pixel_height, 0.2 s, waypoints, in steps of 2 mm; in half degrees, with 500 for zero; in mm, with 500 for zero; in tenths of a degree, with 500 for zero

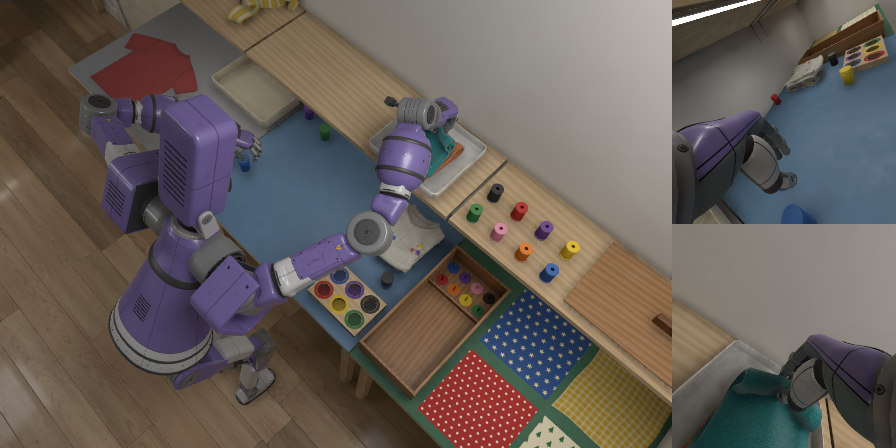R 272 1123 884, 10 99 10, 71 -14 69, 7, tips 12 39 123, 21 60 124, 4 61 125, -12 57 122. L -277 1495 1042, 14 99 -1, -99 14 6, 28, tips 15 -26 124, 21 -68 126, 4 -69 125, -13 -69 122. Base. Camera 2353, 1 88 47, 100 -1 0

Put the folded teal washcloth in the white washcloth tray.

R435126615500500500493t505511496i500494498m500496499r500500500 L247157429500500500501t500501500i500500500m500500500r500500500 B500500500
